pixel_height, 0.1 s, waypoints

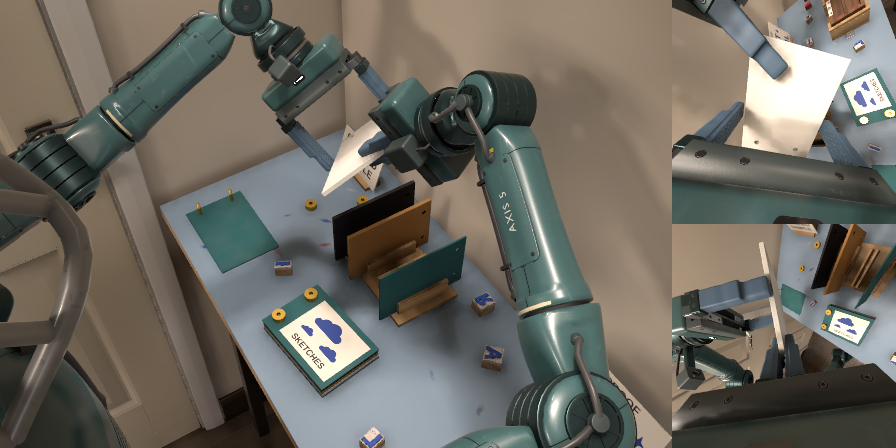R 20 629 651, -54 71 45, 63 70 -34, 5. L 4 657 712, 64 70 -33, -76 65 -8, 107. Base. Camera 978, -3 76 65, 100 4 0

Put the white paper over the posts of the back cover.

R372152348500500500495 L358134321499501500490 B500500500
